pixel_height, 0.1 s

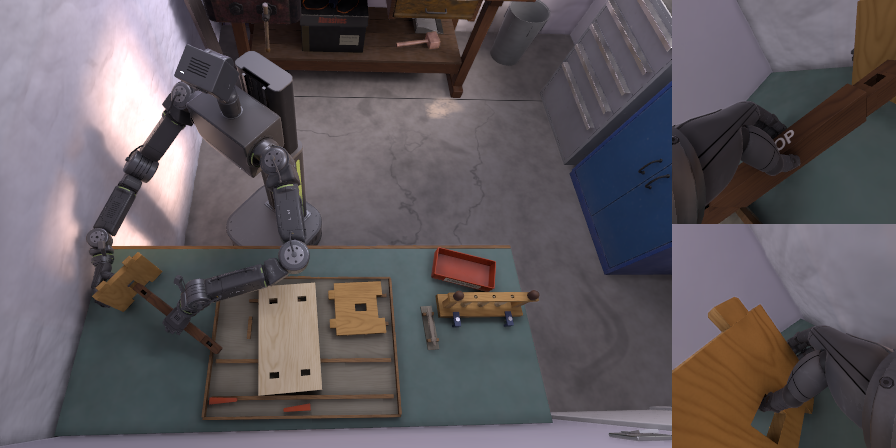R -665 1209 300, 79 26 -56, -57 -1 -82, 71, tips 13 -2 104, 18 82 105, 4 82 105, -10 82 102, -24 78 91. L -461 1211 225, -24 95 17, 62 2 79, 21, tips 13 -21 105, 18 -55 105, 3 -55 105, -9 -54 103, -23 -54 91. Base. Camera 1306, 4 90 43, 100 -5 0

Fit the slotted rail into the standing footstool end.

R116293099500500500485t504537496i499478500m500489500r500493501l500500500 L175317096500500500485t500484496i500510497m500504499r500503499l500500500
